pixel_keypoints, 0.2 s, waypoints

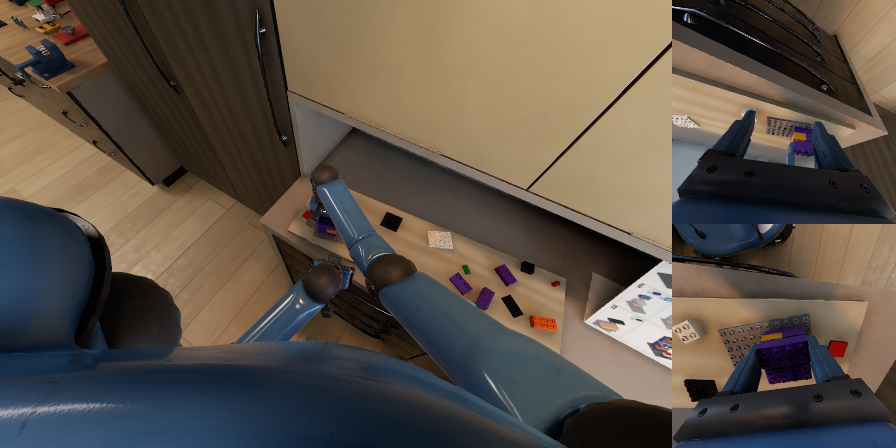R -28 -4 888, 0 51 86, -96 -24 14, 62. L 2 129 771, 14 3 99, -96 -24 14, 77. Base. Camera 1596, 0 -51 -86

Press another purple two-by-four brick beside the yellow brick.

R490469508501503508481496506 L493574500484558500516571500 B500501500
